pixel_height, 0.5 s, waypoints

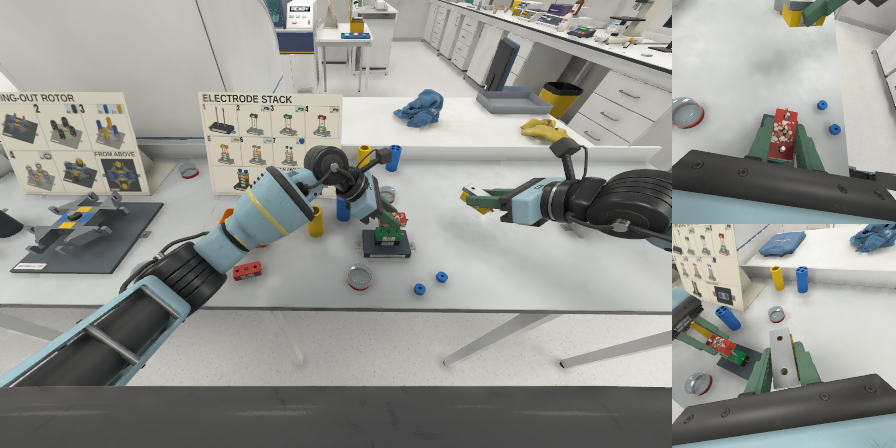R 308 326 363, -42 57 70, 86 0 51, 29. L 133 384 360, 74 68 -1, -1 0 -100, 29. Base. Head 0 49. Camera 499, 0 75 66, 100 0 0

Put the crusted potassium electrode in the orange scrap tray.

R478196173500500500471 L394198173501499499471
